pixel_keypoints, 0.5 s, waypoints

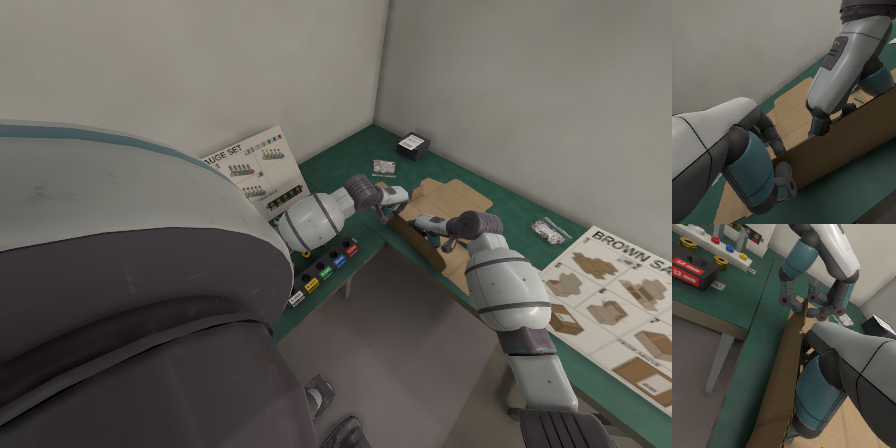R 309 69 838, -1 60 80, -50 -69 52, 32, tips 24 22 137, 24 95 138, 8 54 93. L 224 -41 853, 21 47 86, -80 59 -13, 2, tips 25 -39 133, 28 -68 132, 8 -54 88. Base. Camera 1514, 0 -61 -80

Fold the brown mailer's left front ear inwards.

R590500514586538508574520515t502499501i499504502m499500500 L554458493556482498562473492t499501499i499494499m500500501 B500500500
